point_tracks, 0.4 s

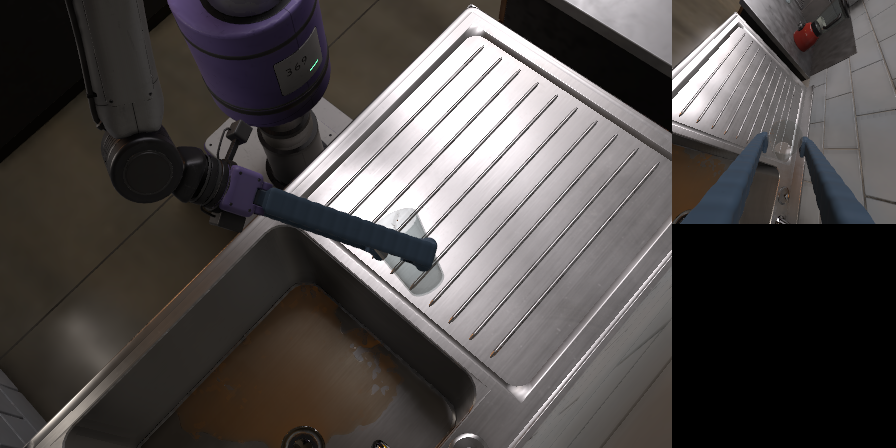R 92 35 1108, 79 28 55, 54 11 -83, 81. Camera 1542, -10 -38 -92
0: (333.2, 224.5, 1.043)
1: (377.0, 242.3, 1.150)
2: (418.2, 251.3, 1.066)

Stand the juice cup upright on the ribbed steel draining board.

0: (383.5, 179.3, 1.067)
1: (418.5, 187.4, 1.180)
2: (454.6, 217.4, 1.110)
